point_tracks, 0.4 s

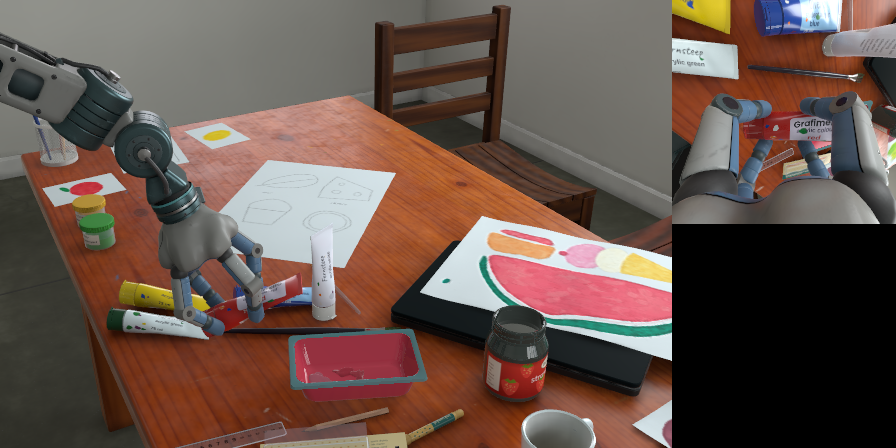R -141 114 1078, 37 82 45, 71 6 -70, 59, tips 0 -36 157, 41 0 157, 0 42 157, -37 0 157. Camera 686, -1 -89 -46
0: (193.8, 235.3, 1.024)
1: (215.6, 301.9, 1.106)
2: (251.1, 309.5, 1.050)
3: (0.000, -0.036, 0.157)
4: (0.041, 0.000, 0.157)
5: (0.000, 0.042, 0.157)
6: (-0.037, 0.000, 0.157)

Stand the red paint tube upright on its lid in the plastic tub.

0: (177.7, 247.8, 1.019)
1: (228.5, 306.3, 1.091)
2: (252.0, 305.6, 1.040)
3: (0.000, -0.027, 0.155)
4: (0.025, 0.002, 0.153)
5: (0.001, 0.026, 0.153)
6: (-0.023, 0.002, 0.153)
